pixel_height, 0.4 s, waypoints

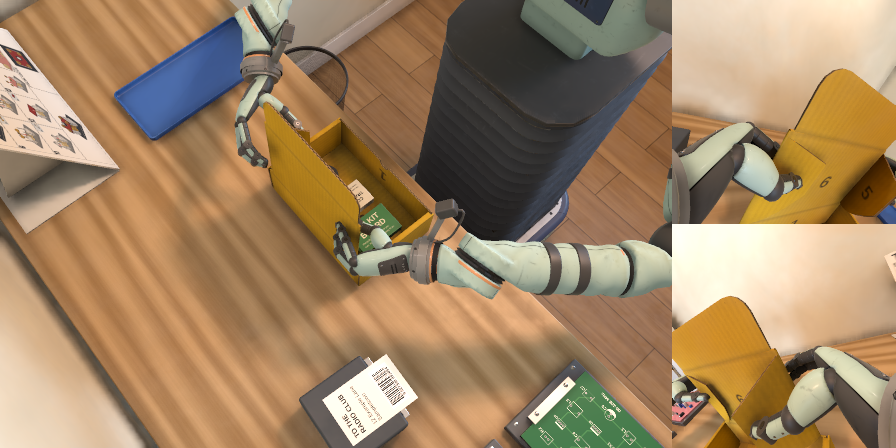R -98 810 474, 58 35 -74, -79 0 -62, 60, tips 15 -2 104, 18 71 105, 3 70 105. L -4 810 339, -59 34 73, 78 0 63, 2, tips 12 -24 104, 18 -38 104, 4 -38 105. Base. Camera 979, -1 92 40, 100 1 0

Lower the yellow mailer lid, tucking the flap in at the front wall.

R260125185500498499495t499505500i499499500m500500500 L340228170500501499498t502477492i498511495m501510494 B500500500
